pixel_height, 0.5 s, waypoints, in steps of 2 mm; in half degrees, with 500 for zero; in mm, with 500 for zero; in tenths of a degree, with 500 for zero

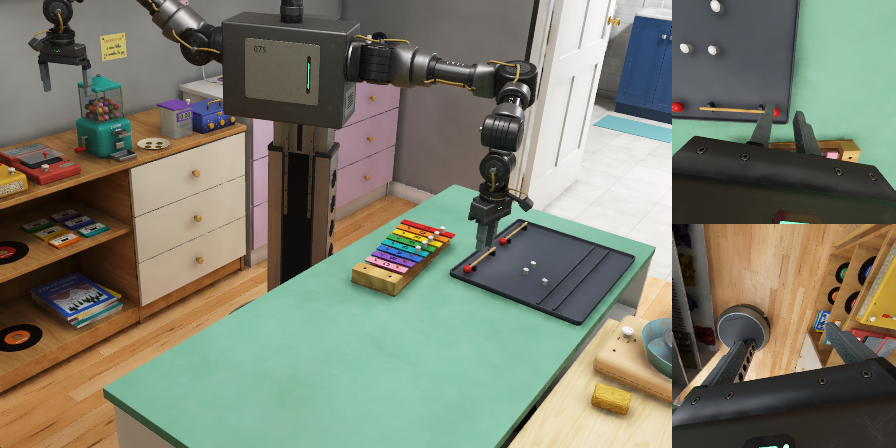R -690 542 1848, 0 100 0, -97 0 24, 110. L 406 791 1537, 0 100 0, -73 0 -68, 28. Base. Camera 1688, 2 44 90, 100 -5 0

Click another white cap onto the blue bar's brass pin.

R067088573 L546252438500498500500 B500500500
